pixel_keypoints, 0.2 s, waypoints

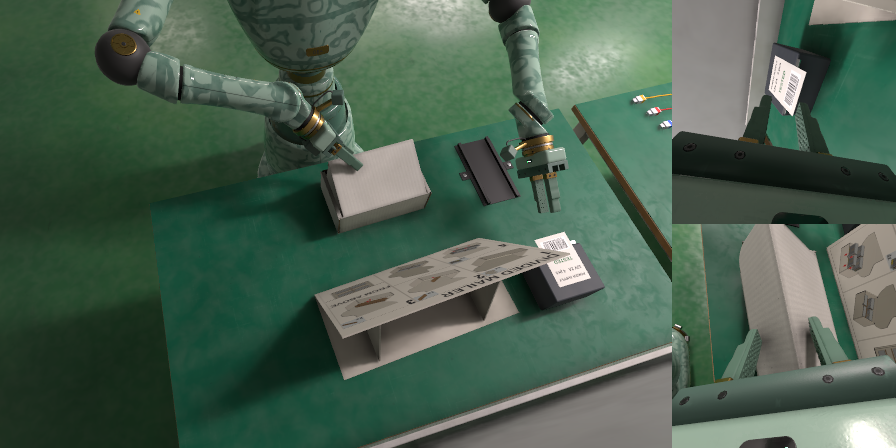R 36 -151 971, 69 46 55, 27 54 -79, 58. L 466 -37 928, 20 98 3, -15 0 99, 30. Base. Camera 1737, 3 -43 -90

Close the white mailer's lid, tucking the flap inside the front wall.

R479357485511391487521413496 L700393501 B500500500
